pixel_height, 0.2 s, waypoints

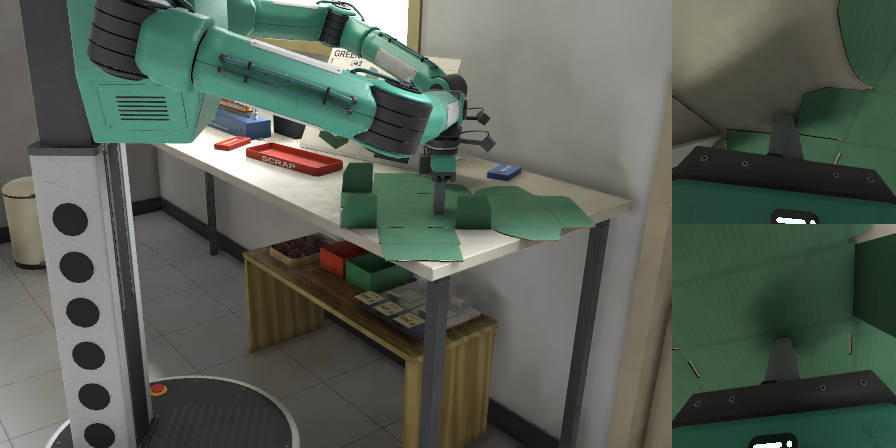R 215 468 1352, 0 100 1, -3 1 -100, 0. L 255 471 1576, 0 100 0, -3 0 -100, 0. Base. Camera 483, 0 35 94, 100 0 0

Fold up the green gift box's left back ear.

R437211007500500500501 L442179009500500500501 B500500500
